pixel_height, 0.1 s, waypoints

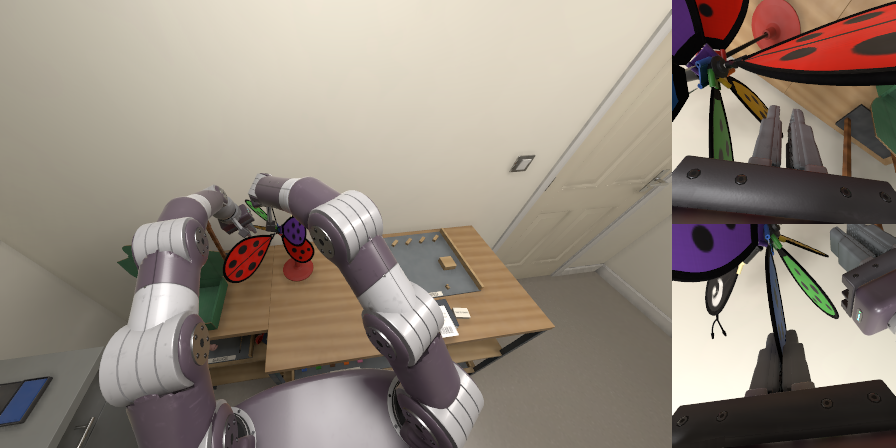R -219 453 588, -25 66 71, -93 3 -36, 7. L -312 588 574, 13 93 35, -85 29 -43, 12. Base. Camera 934, 0 69 72, 100 0 0

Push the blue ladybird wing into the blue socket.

R269199476501500501493 L250230346500500500500 B500500499
